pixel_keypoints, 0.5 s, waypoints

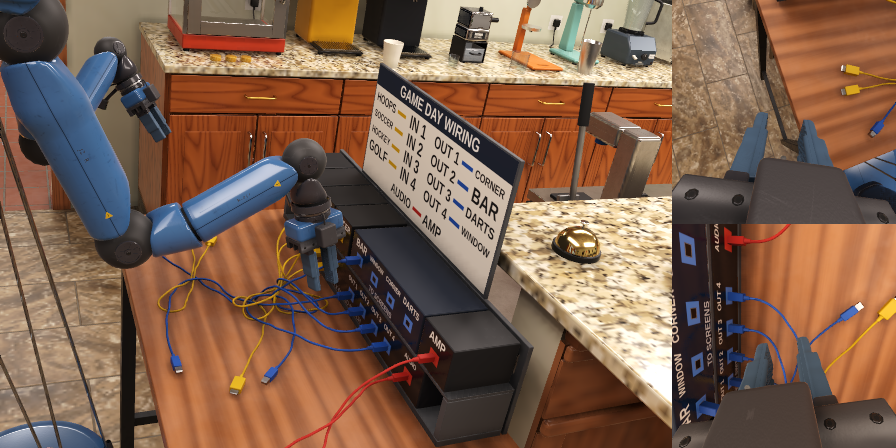R -24 99 1320, 13 92 36, -81 31 -50, 28. L -433 -225 1825, 47 82 32, -10 41 -91, 34. Base. Camera 1662, 14 -89 -44

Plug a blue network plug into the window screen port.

R453496488475589474449594492 L299300500 B500500500
